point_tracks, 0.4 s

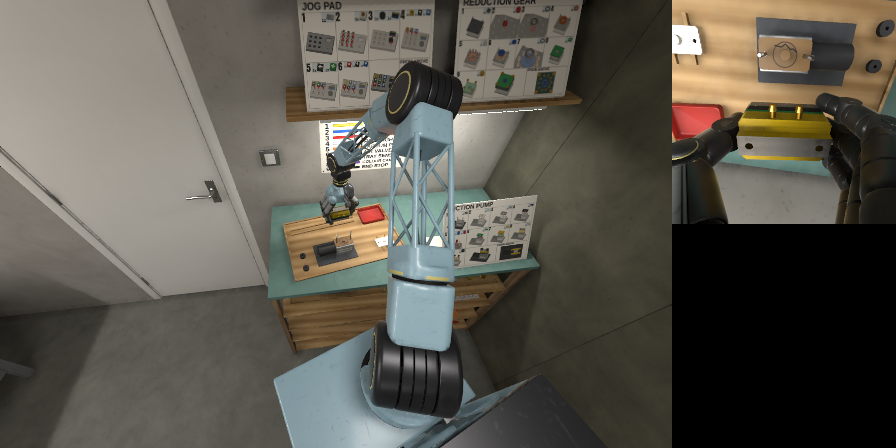R 14 -45 1174, -2 67 74, -96 20 -20, 79, tips 0 -52 176, 30 44 178, 0 50 178, -30 43 178. Camera 1917, 0 -66 -75
0: (338.8, 192.5, 1.085)
1: (348.7, 210.8, 1.184)
2: (327.3, 215.1, 1.164)
3: (0.000, -0.052, 0.176)
4: (0.030, 0.044, 0.178)
5: (0.000, 0.050, 0.178)
6: (-0.030, 0.043, 0.178)

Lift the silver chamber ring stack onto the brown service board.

0: (333.1, 188.5, 1.173)
1: (341.2, 206.0, 1.271)
2: (324.3, 209.3, 1.255)
3: (0.000, -0.040, 0.174)
4: (0.030, 0.037, 0.177)
5: (0.000, 0.043, 0.177)
6: (-0.030, 0.036, 0.177)
